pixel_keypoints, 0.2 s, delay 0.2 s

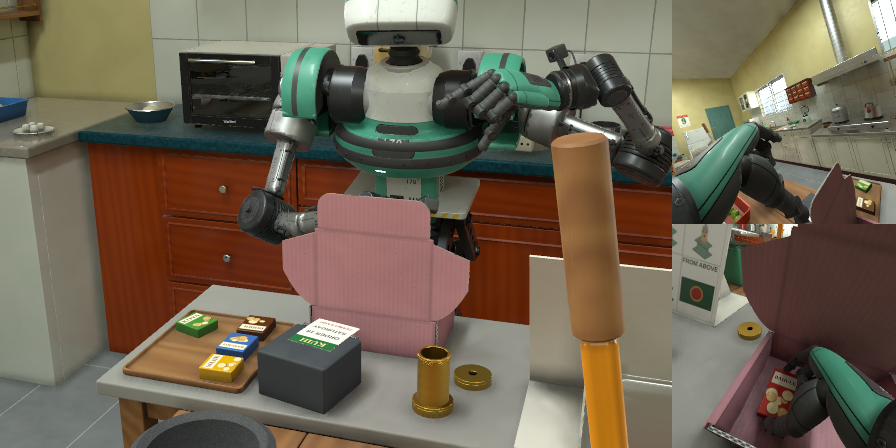R 133 173 1441, 41 90 17, -32 31 -89, 48, tips 15 3 124, 16 88 125, 6 45 63, -10 43 56, -22 42 51. L 194 -151 1259, -73 63 28, 64 46 61, 69, tips 15 11 123, 15 -104 124, 6 -43 74, -10 -40 66, -21 -39 60. Base. Camera 655, -1 -95 -32

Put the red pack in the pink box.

R548538495580618497570645493t500496500i500503500m500500500r500499500l501499501 L693276490638372481613327504t500481501i500517501m500500500r500500500l500500500 B500500500
